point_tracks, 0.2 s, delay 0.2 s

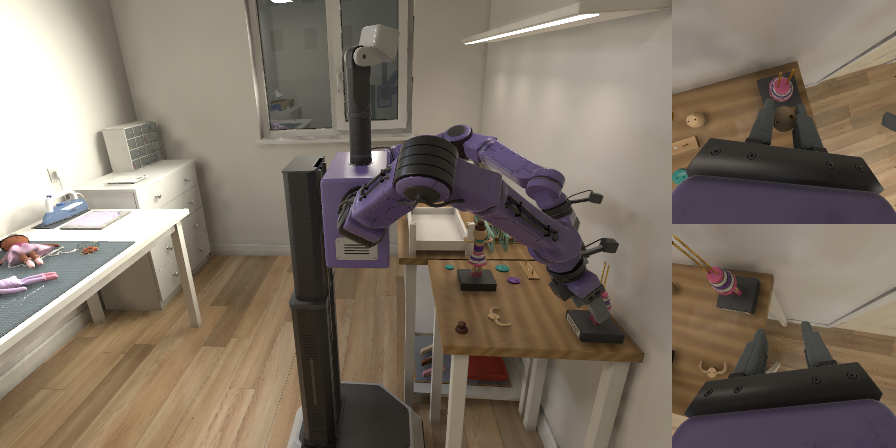R 550 181 867, 60 69 40, 20 35 -91, 48. L 630 86 1031, 47 88 4, -55 33 -76, 29. Base. Camera 1482, -5 -93 -37
0: (568.9, 271.0, 0.820)
1: (577.8, 298.4, 0.898)
2: (602.3, 315.6, 0.836)
10: (559.4, 215.1, 1.026)
11: (579.3, 260.2, 1.013)
12: (581.0, 252.7, 1.050)
base: (0.000, 0.000, 0.000)

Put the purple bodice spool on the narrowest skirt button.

0: (568.9, 271.0, 0.820)
1: (577.7, 298.4, 0.898)
2: (602.3, 315.6, 0.836)
10: (578.1, 207.1, 1.003)
11: (599.2, 251.1, 0.998)
12: (600.0, 248.1, 1.013)
